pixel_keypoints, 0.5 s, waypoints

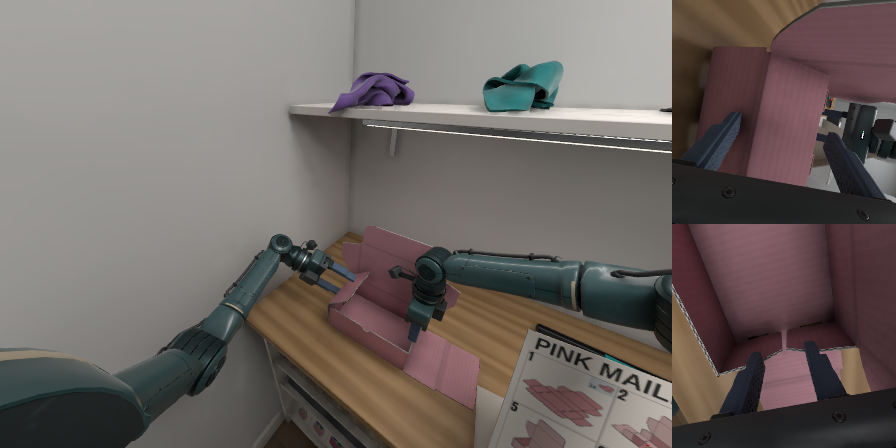R 202 263 563, 0 86 51, 56 -42 71, 42. L 21 172 642, 86 51 10, 42 -59 -69, 85. Base. Head 19 31. Camera 592, 0 -86 -51

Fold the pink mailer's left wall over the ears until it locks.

R588610511575671513581648503 L472561503514585527500599505 B500500500
